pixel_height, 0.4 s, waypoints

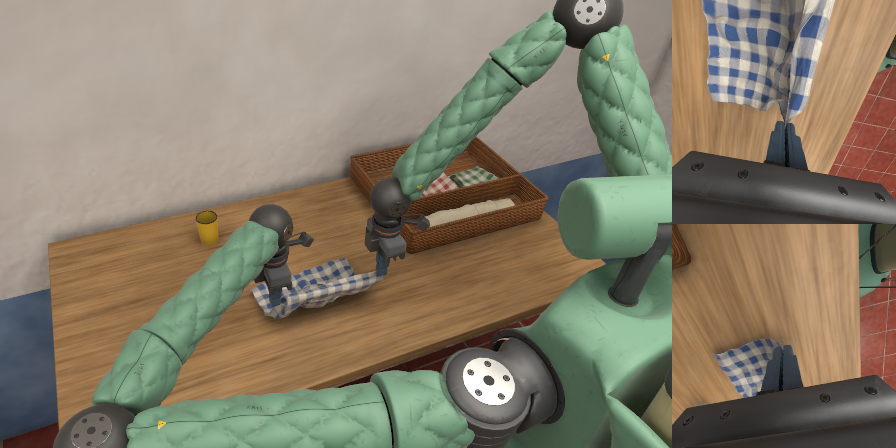R 140 903 954, -1 100 0, 38 0 -93, 2. L -104 905 851, 1 100 0, 39 0 -92, 2. Base. Camera 1019, 2 63 78, 100 -4 0

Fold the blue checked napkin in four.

R384276103500500499499 L276307101500500500499 B500500500
